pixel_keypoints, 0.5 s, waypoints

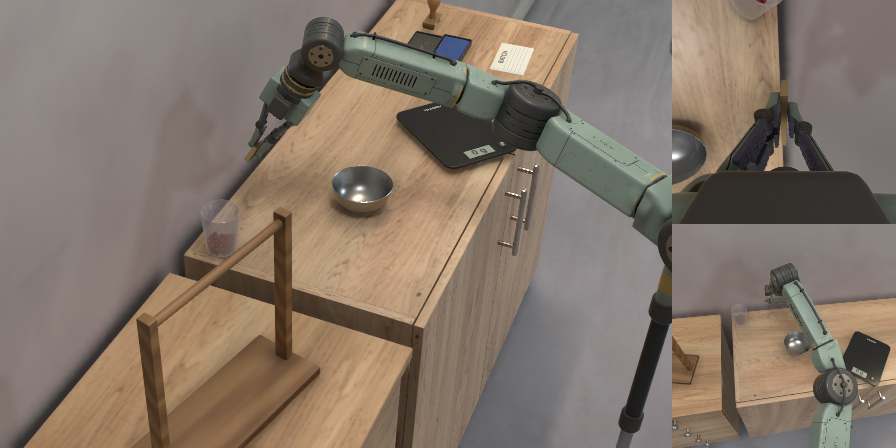R -135 -147 2012, -46 61 64, -80 -60 0, 8. Camera 1281, 2 -78 -62

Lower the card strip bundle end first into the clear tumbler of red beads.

R450294458407375437399361441
